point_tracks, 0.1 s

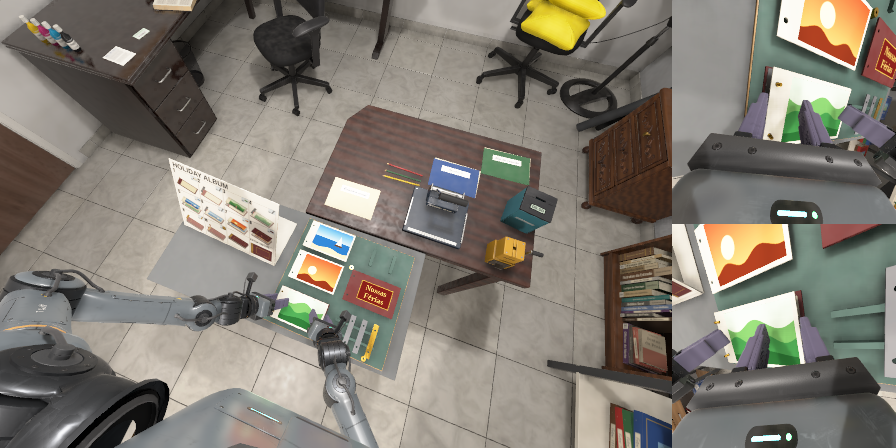R -58 320 875, -24 -15 96, 84 47 28, 44. L -198 268 896, 51 12 85, 84 15 -53, 44. Base. Camera 979, 0 -36 -93
0: (325.2, 335.8, 0.760)
1: (310.1, 312.4, 0.866)
2: (326.1, 319.2, 0.884)
10: (251.7, 304.2, 0.794)
11: (285.4, 301.9, 0.879)
12: (272.3, 296.3, 0.913)
base: (0.000, 0.000, 0.000)

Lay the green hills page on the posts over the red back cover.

0: (325.2, 335.7, 0.764)
1: (310.1, 312.3, 0.870)
2: (325.9, 319.0, 0.888)
10: (252.1, 304.1, 0.797)
11: (285.6, 301.9, 0.882)
12: (272.7, 296.4, 0.916)
